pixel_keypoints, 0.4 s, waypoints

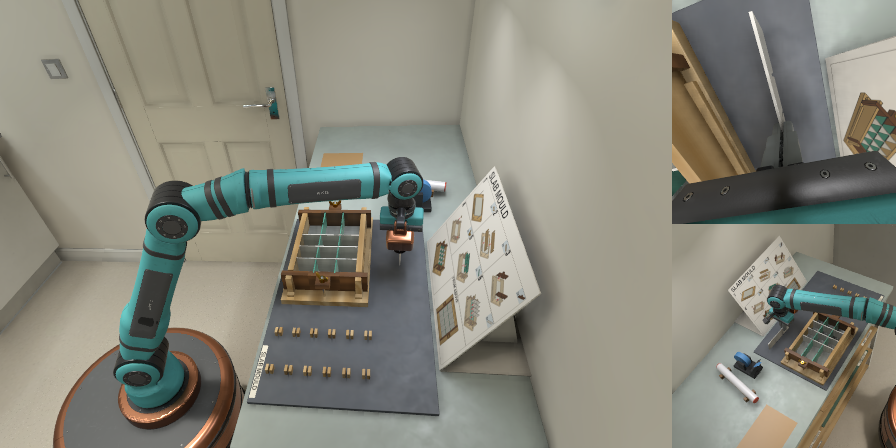R 180 61 1163, 7 77 63, 98 5 -17, 2. Camera 845, -7 -77 -63

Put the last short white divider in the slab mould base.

R564466483561519484566519485
